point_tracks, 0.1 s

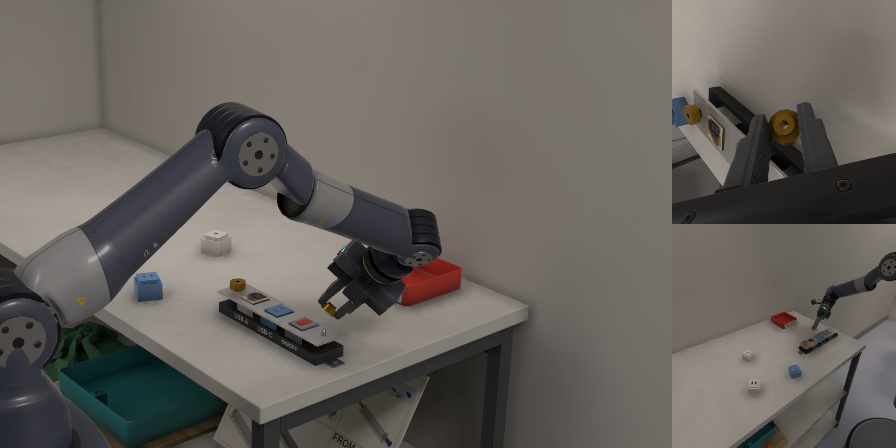R -3 128 1793, -54 49 69, 73 67 9, 24. Base. Camera 772, 3 -94 -34
0: (374.9, 268.8, 1.710)
1: (322.9, 294.0, 1.791)
2: (343.0, 312.3, 1.795)
base: (0.000, 0.000, 0.000)

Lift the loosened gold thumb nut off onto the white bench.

0: (375.5, 270.3, 1.705)
1: (331.2, 298.9, 1.791)
2: (338.1, 309.3, 1.788)
